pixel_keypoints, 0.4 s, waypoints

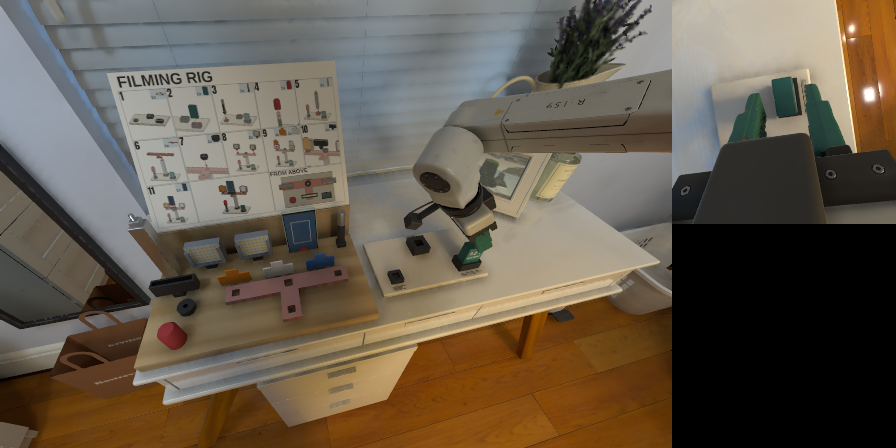R 283 25 522, 56 50 66, 23 67 -71, 39. Base. Head 4 44. Camera 1254, 0 -72 -70

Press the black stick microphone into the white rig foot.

R624467497628501498646532498 B500500500 E500500
